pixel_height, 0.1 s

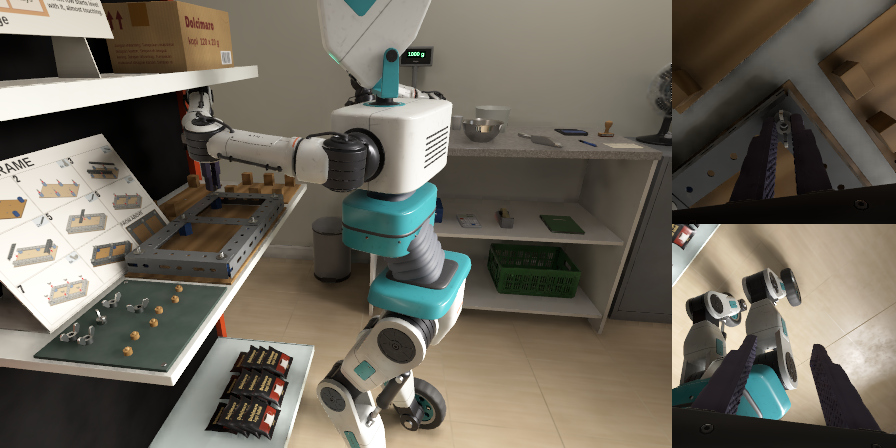R 124 328 1303, 15 96 -25, 86 0 50, 56. L -379 363 1126, 0 100 0, 62 0 78, 15. Base. Camera 435, -1 40 92, 100 1 0

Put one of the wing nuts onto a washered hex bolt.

L212186068500500500485
